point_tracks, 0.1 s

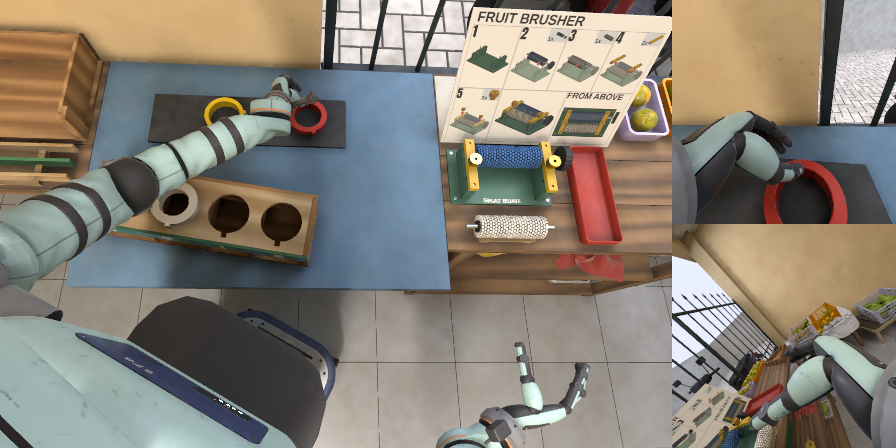R 323 203 632, 30 -88 37, 95 32 1, 81, tips 13 -10 103, 18 89 104, 3 89 105. L -83 -296 975, 46 -4 89, 50 84 -22, 24, tips 13 -21 104, 18 -58 105, 4 -58 105. Base. Camera 896, 6 -31 -95
0: (541.2, 444.1, 0.588)
1: (518.8, 347.5, 0.632)
2: (582.1, 368.9, 0.632)
3: (0.013, -0.010, 0.103)
4: (0.018, 0.089, 0.104)
5: (0.003, 0.089, 0.105)
10: (268.1, 81.8, 0.869)
11: (303.9, 102.6, 0.970)
12: (294.7, 87.9, 0.980)
13: (0.013, -0.021, 0.104)
14: (0.018, -0.058, 0.105)
15: (0.004, -0.058, 0.105)
base: (0.000, 0.000, 0.000)

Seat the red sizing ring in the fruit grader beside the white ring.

0: (540.9, 444.1, 0.588)
1: (518.5, 347.5, 0.632)
2: (581.9, 368.9, 0.632)
10: (267.0, 85.9, 0.881)
11: (302.5, 105.6, 0.982)
12: (293.5, 91.1, 0.992)
13: (0.013, -0.021, 0.105)
15: (0.003, -0.058, 0.105)
